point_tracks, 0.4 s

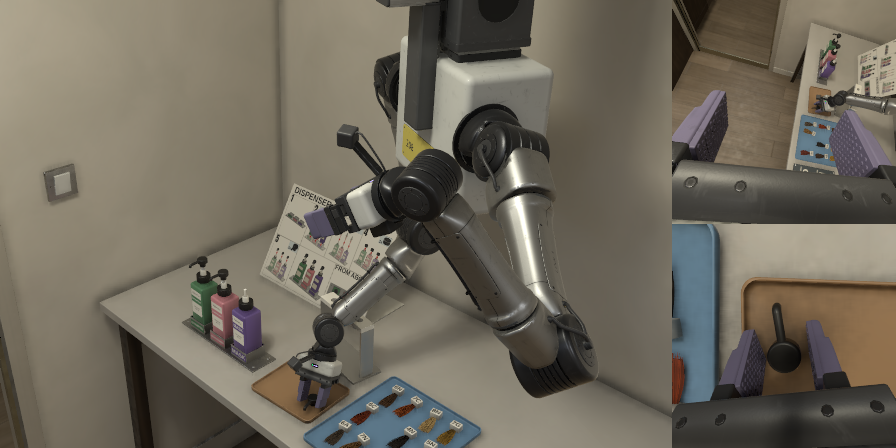R -58 421 1970, -22 97 7, -87 -23 43, 40. L 5 -19 1186, -65 18 74, 65 -38 66, 94. Base. Camera 1313, 1 -89 -46
0: (322.2, 349.8, 1.961)
1: (321.9, 401.7, 1.957)
2: (300.5, 393.6, 1.983)
10: (397.2, 192.8, 1.097)
11: (363.1, 196.0, 1.223)
12: (312.6, 224.9, 1.148)
base: (0.000, 0.000, 0.000)

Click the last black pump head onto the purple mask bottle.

0: (322.2, 349.8, 1.961)
1: (317.4, 400.0, 1.962)
2: (304.9, 395.2, 1.977)
